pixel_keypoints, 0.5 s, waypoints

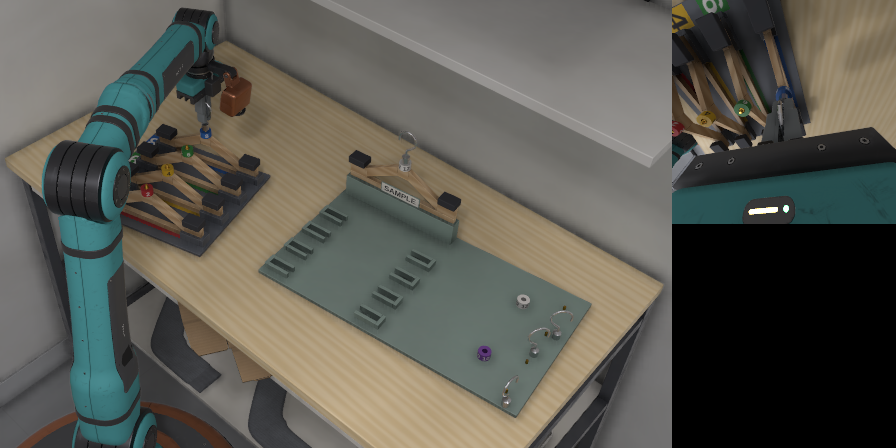R -298 -244 2003, -2 72 70, 53 -58 61, 3. Camera 1376, 3 -72 -69

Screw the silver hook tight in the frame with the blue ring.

R364271501355337504382339497
